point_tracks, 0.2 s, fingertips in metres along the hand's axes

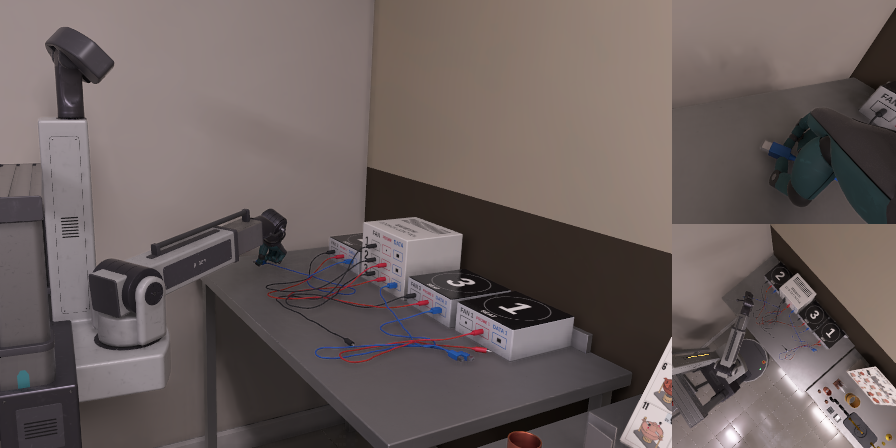R -252 141 2197, -42 85 31, 38 -15 91, 0, tips 18 34 104, 19 60 104, 7 33 78, -8 29 71, -16 30 61. Base. Camera 683, 3 -97 -24
0: (274.7, 234.6, 2.159)
1: (259.4, 265.1, 2.187)
2: (262.2, 263.9, 2.206)
3 thumb: (0.018, 0.034, 0.104)
4 index: (0.019, 0.060, 0.104)
5 middle: (0.007, 0.033, 0.078)
6 ring: (-0.008, 0.029, 0.071)
7 little: (-0.016, 0.030, 0.061)
base: (0.000, 0.000, 0.000)

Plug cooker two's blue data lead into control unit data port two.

0: (277.1, 229.4, 2.145)
1: (262.0, 259.9, 2.176)
2: (265.1, 258.8, 2.194)
3 thumb: (0.019, 0.041, 0.100)
4 index: (0.020, 0.052, 0.101)
5 middle: (0.007, 0.032, 0.074)
6 ring: (-0.008, 0.028, 0.067)
7 little: (-0.016, 0.030, 0.058)
